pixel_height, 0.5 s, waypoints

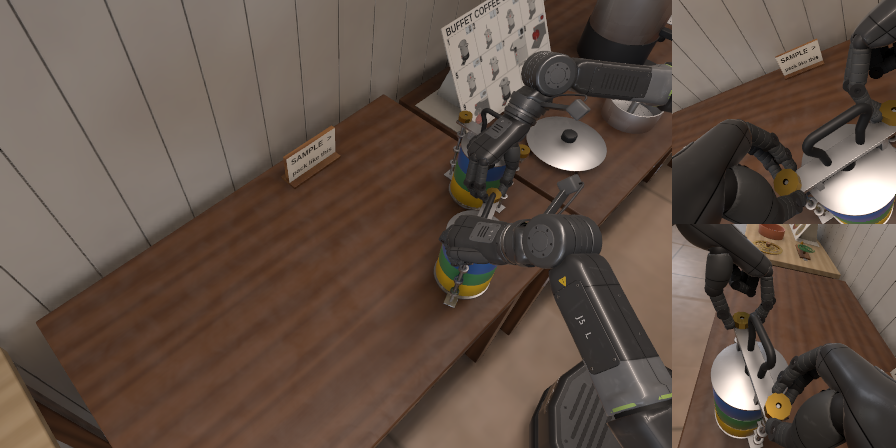R 282 696 578, 12 94 -32, -94 1 -34, 21, tips 15 30 124, 24 66 125, 7 64 125, -10 43 56, -22 42 51. L 219 698 448, 11 98 18, 84 1 -55, 19, tips 20 -30 124, 25 -64 125, 6 -64 124, -10 -43 56, -22 -42 51. Base. Camera 883, -1 81 59, 100 1 0

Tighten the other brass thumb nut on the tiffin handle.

R492191188500500500485t502523492i497489497m500492497r500500500l500500500 L470252185500500500505t500503500i500497500m500497500r500500500l501501501 B500500500
